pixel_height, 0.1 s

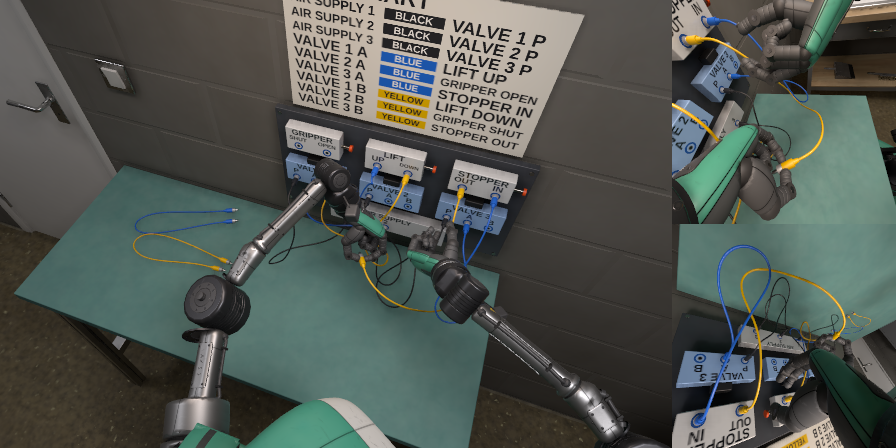R 208 773 553, 28 0 96, -56 81 16, 29, tips 15 25 124, 24 69 126, 6 69 125, -10 40 66, -22 39 59. L 48 880 547, -22 89 -40, -94 -30 -16, 2, tips 19 -34 106, 19 -57 108, 6 -45 63, -10 -43 56, -22 -42 51. Base. Camera 1104, -1 80 59, 100 1 0

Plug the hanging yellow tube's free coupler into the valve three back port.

R421246312500488500499i500500500m500499501r500500500l500500500 L359261224500500500498t500497498i500504498m500500501r500500500l500500499 B500500500
